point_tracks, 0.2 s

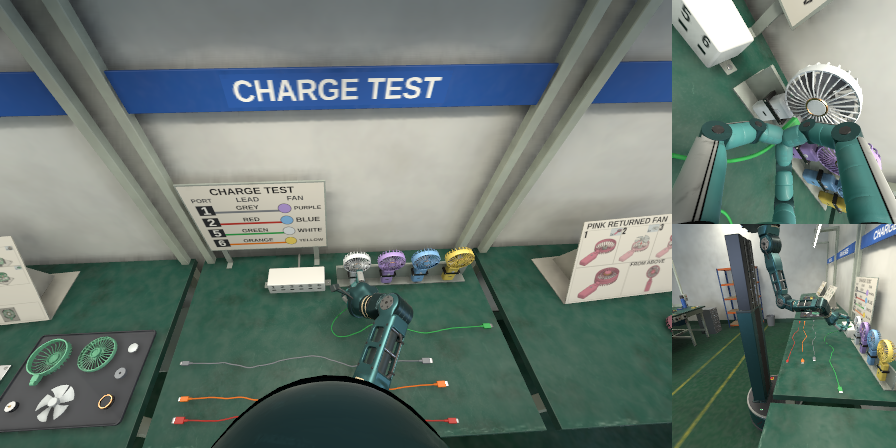R 72 186 864, -4 -24 97, 84 -53 -10, 0, tips 0 -9 137, 5 3 135, -9 5 137. Base. Head -3 48. Camera 886, 0 -67 -74
0: (362.4, 300.0, 0.748)
1: (354.6, 282.2, 0.865)
2: (360.0, 279.0, 0.863)
3: (0.000, -0.009, 0.137)
4: (0.005, 0.003, 0.135)
5: (-0.009, 0.005, 0.137)
base: (0.000, 0.000, 0.000)
head: (-0.057, 0.835)

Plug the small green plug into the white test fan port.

0: (362.1, 301.8, 0.757)
1: (354.4, 283.9, 0.874)
2: (359.7, 280.8, 0.872)
3: (0.000, 0.002, 0.129)
4: (-0.005, -0.003, 0.127)
5: (0.004, -0.003, 0.126)
